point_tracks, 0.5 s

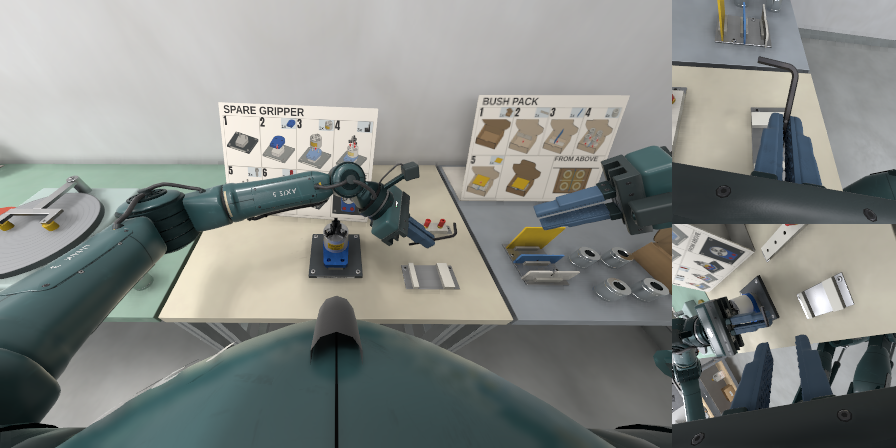R 345 -13 365, -67 30 68, 67 64 38, 22. L 186 32 458, 81 53 24, -26 70 -66, 5. Base. Head 0 48. Camera 1340, 0 -67 -74
0: (670.9, 184.3, 0.284)
1: (542.6, 206.5, 0.357)
2: (550.7, 223.4, 0.373)
10: (381.2, 206.1, 0.428)
11: (425.9, 243.0, 0.449)
12: (425.8, 234.1, 0.466)
base: (0.000, 0.000, 0.000)
head: (0.002, 0.838)

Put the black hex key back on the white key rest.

0: (679.8, 184.7, 0.282)
1: (548.8, 206.9, 0.355)
2: (556.8, 223.9, 0.371)
10: (415.2, 232.0, 0.412)
11: (430.3, 268.8, 0.480)
12: (428.2, 260.9, 0.494)
head: (0.003, 0.838)
